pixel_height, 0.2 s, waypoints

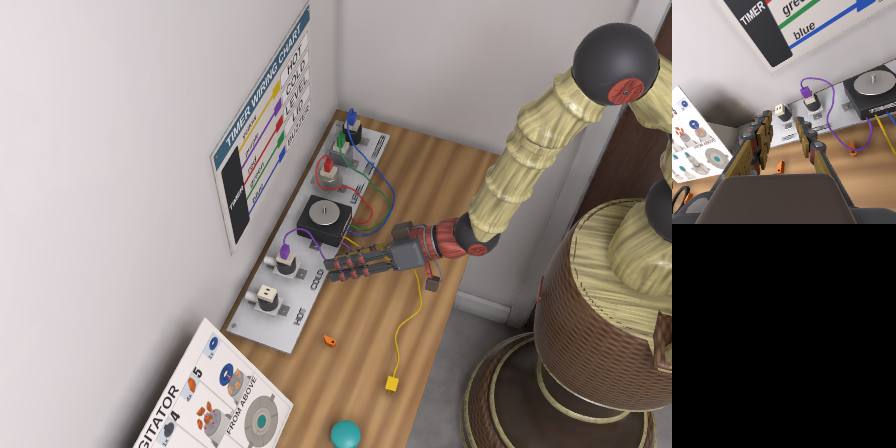R 11 1228 761, -88 48 6, 32 48 82, 38. Camera 1385, 0 82 57, 100 0 0

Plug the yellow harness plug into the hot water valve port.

R349272164472506487500
